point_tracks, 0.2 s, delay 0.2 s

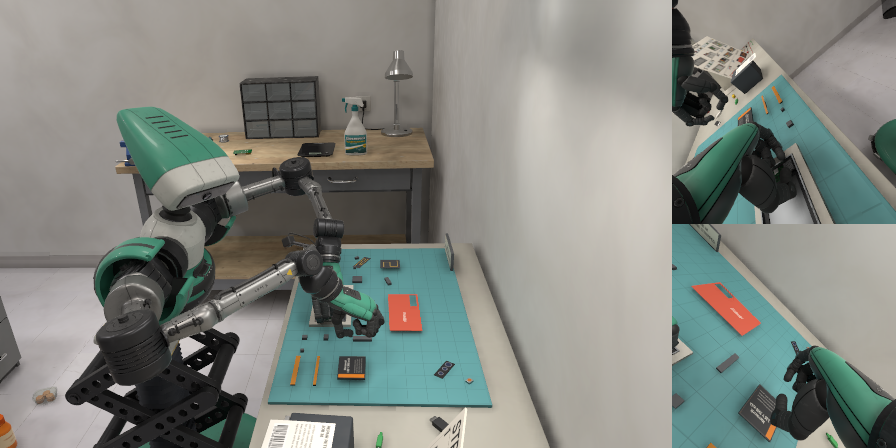R 47 239 1114, 4 92 40, 99 -8 9, 10, tips 18 30 106, 18 65 108, 6 43 74, -10 40 66, -21 39 60. L -34 232 1305, 4 92 38, 8 -39 92, 4, tips 18 -33 107, 18 -60 108, 6 -44 74, -10 -40 66, -21 -39 60. Base. Camera 752, -4 -91 -40
0: (356.1, 287.1, 1.066)
1: (350.6, 337.6, 1.113)
2: (364.6, 336.1, 1.115)
3: (0.018, 0.030, 0.106)
4: (0.018, 0.065, 0.108)
5: (0.006, 0.043, 0.074)
6: (-0.010, 0.040, 0.066)
7: (-0.021, 0.039, 0.060)
10: (318.8, 274.2, 1.259)
11: (321.8, 314.8, 1.316)
12: (320.9, 320.2, 1.294)
13: (0.018, -0.033, 0.107)
14: (0.018, -0.060, 0.108)
15: (0.006, -0.044, 0.074)
16: (-0.010, -0.040, 0.066)
17: (-0.021, -0.039, 0.060)
base: (0.000, 0.000, 0.000)

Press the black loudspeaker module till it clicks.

0: (356.2, 287.0, 1.067)
1: (350.7, 337.5, 1.113)
2: (364.6, 336.0, 1.116)
3: (0.017, 0.030, 0.106)
5: (0.006, 0.044, 0.074)
6: (-0.010, 0.041, 0.065)
7: (-0.021, 0.039, 0.059)
10: (318.8, 273.5, 1.266)
11: (321.5, 316.3, 1.314)
12: (320.6, 320.4, 1.295)
13: (0.018, -0.037, 0.106)
14: (0.019, -0.051, 0.108)
15: (0.006, -0.043, 0.074)
16: (-0.010, -0.040, 0.065)
